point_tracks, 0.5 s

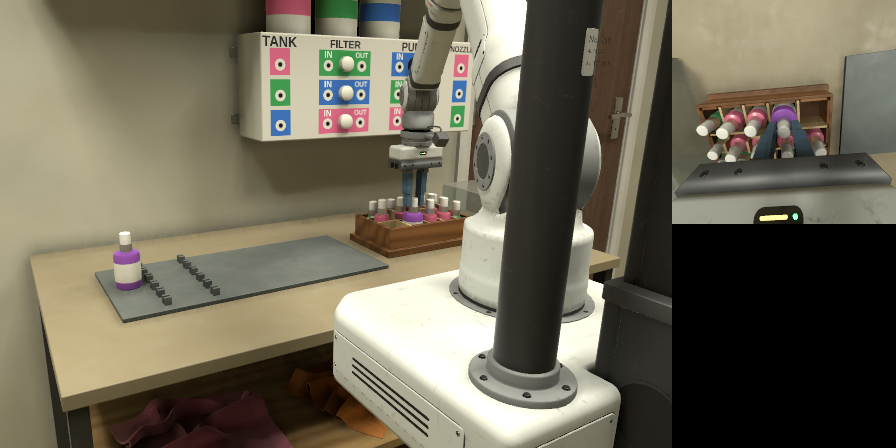R 170 -52 1237, -1 96 27, -86 12 -49, 22. Base. Camera 382, 2 -96 -26
0: (415.4, 144.4, 1.205)
1: (420.1, 198.2, 1.247)
2: (404.8, 200.2, 1.227)
base: (0.000, 0.000, 0.000)

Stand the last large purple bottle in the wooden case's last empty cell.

0: (415.4, 133.1, 1.198)
1: (422.0, 187.4, 1.243)
2: (402.9, 189.6, 1.217)
